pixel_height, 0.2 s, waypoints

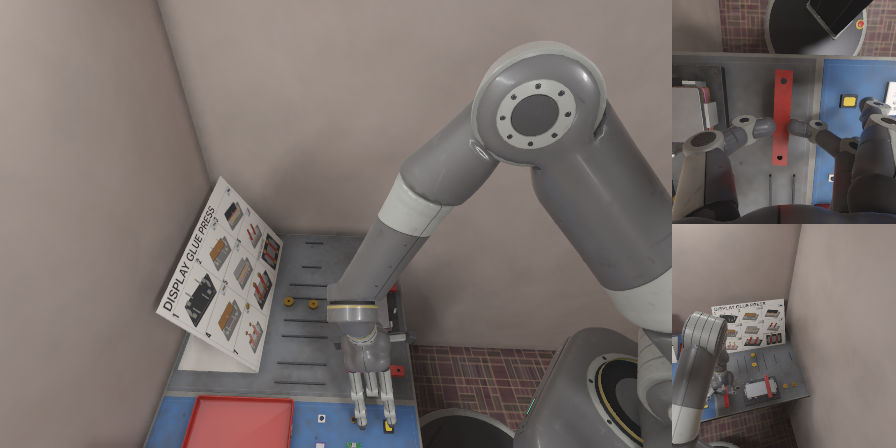R 113 768 309, 25 97 -2, -6 -1 -100, 14, tips 0 -23 159, 30 104 172, 0 15 160, -30 109 170. Base. Camera 810, 2 70 72, 100 -3 0

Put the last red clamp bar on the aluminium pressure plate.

R376349080501500499486t500505497i500496502m500492496r500500500 B500500500
